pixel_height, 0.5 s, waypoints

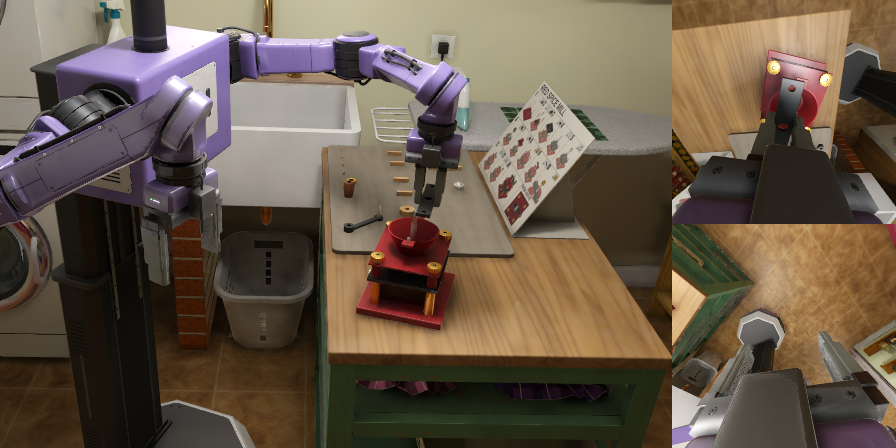R -182 543 882, 0 100 0, -53 0 -85, 94. L 200 615 1248, 0 100 0, -97 0 25, 26. Base. Camera 851, 2 48 88, 100 -4 0

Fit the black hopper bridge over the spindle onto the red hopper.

R185256309 L418197229500500500474 B500500500
